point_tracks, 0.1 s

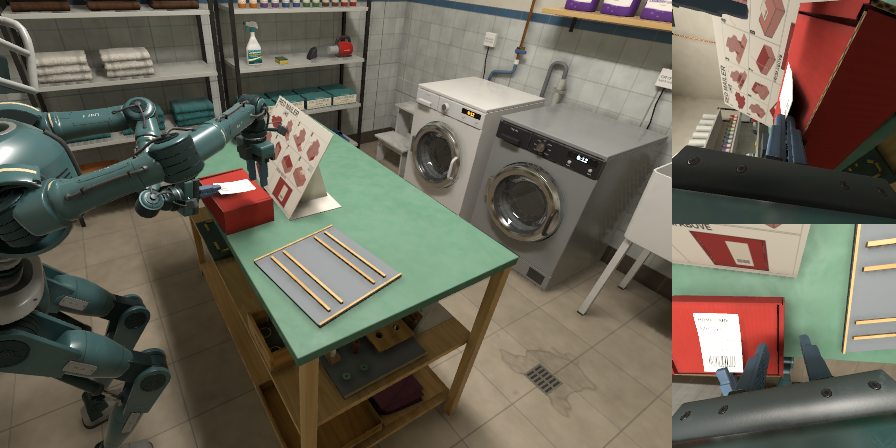R -225 -130 1112, -4 82 58, 74 41 -53, 40. L -368 -107 1183, 64 -26 73, -19 86 47, 0. Base. Camera 697, 4 -82 -57
0: (253.8, 139.0, 1.043)
1: (250.7, 174.5, 1.128)
2: (263.9, 181.8, 1.096)
10: (178.9, 196.2, 1.095)
11: (215.1, 191.0, 1.187)
12: (215.3, 185.1, 1.178)
base: (0.000, 0.000, 0.000)

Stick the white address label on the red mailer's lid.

0: (248.5, 137.7, 1.077)
1: (245.9, 172.3, 1.162)
2: (258.6, 179.3, 1.130)
10: (178.9, 196.1, 1.095)
11: (215.1, 190.9, 1.187)
12: (215.4, 185.0, 1.178)
